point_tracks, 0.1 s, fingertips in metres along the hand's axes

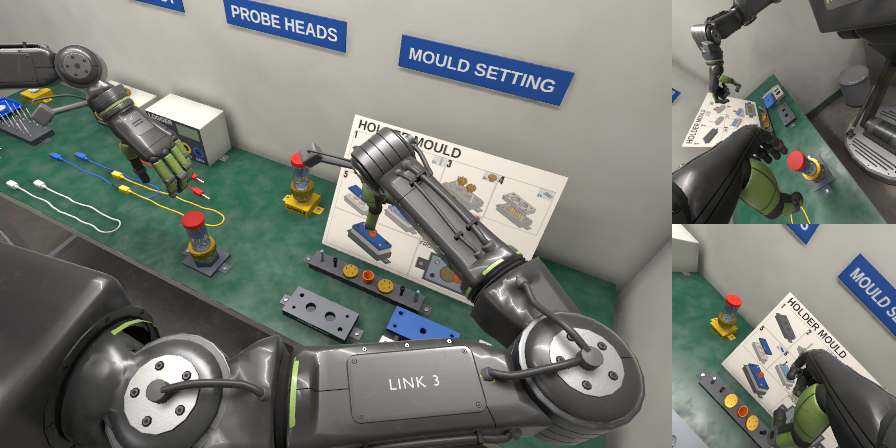R 68 -22 720, -2 68 73, 26 -71 66, 28, tips 16 17 106, 16 76 108, 6 44 74, -10 41 66, -21 39 59. L -333 -76 773, -1 68 74, -88 -36 31, 57, tips 15 -11 124, 20 -82 125, 4 -82 125, -13 -83 121, -28 -85 109. Camera 738, 2 -68 -73
0: (380.6, 156.0, 0.632)
1: (371.0, 220.1, 0.705)
2: (376.4, 201.4, 0.736)
3 thumb: (0.016, 0.017, 0.106)
4 index: (0.016, 0.076, 0.108)
5 middle: (0.006, 0.044, 0.074)
6 ring: (-0.010, 0.041, 0.066)
7 little: (-0.021, 0.039, 0.059)
10: (136.7, 128.5, 0.685)
11: (143.4, 175.9, 0.785)
12: (173.8, 189.2, 0.761)
13 thumb: (0.015, -0.011, 0.124)
14 index: (0.020, -0.082, 0.125)
15 middle: (0.004, -0.082, 0.125)
16 ring: (-0.013, -0.083, 0.121)
17 little: (-0.028, -0.085, 0.109)

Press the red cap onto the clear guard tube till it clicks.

0: (380.2, 155.8, 0.632)
1: (370.7, 219.9, 0.705)
2: (376.2, 201.2, 0.736)
4 index: (0.016, 0.077, 0.108)
7 little: (-0.021, 0.040, 0.059)
10: (117.0, 118.2, 0.683)
11: (126.0, 167.1, 0.783)
12: (155.8, 180.2, 0.759)
13 thumb: (0.016, -0.011, 0.124)
15 middle: (0.004, -0.083, 0.125)
16 ring: (-0.013, -0.083, 0.122)
